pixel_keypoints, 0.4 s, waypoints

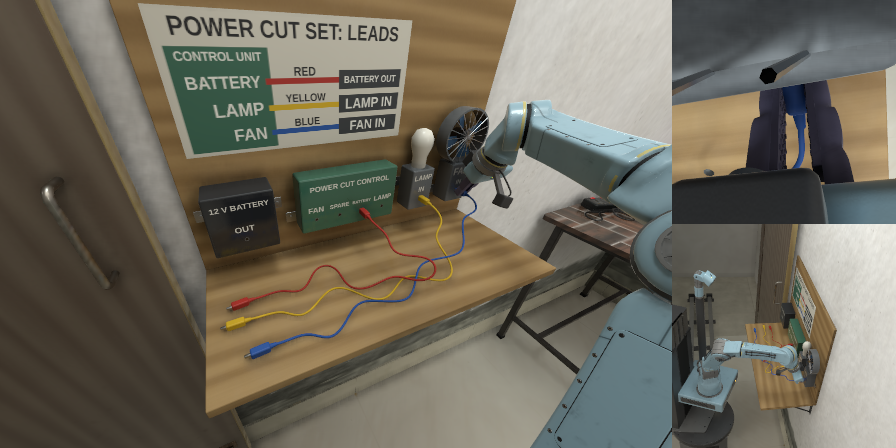R 311 -84 638, -19 49 85, 92 -22 33, 12. Base. Head 1 32. Camera 1258, 0 -85 -53

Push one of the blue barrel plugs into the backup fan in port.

R658396498617451495630445502 B500500500
